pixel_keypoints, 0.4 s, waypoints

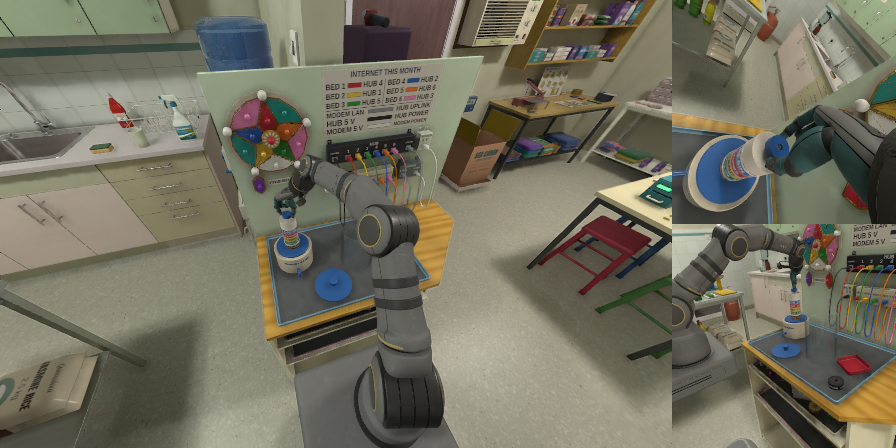R -167 -35 765, -1 72 70, -95 -23 23, 17, tips 12 20 105, 14 62 105, 5 37 55. Base. Head -18 44. Camera 766, 0 -72 -69

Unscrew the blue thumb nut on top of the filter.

R445436489450487479449474510t501492500i499508500m500500505 B500500500 E501500
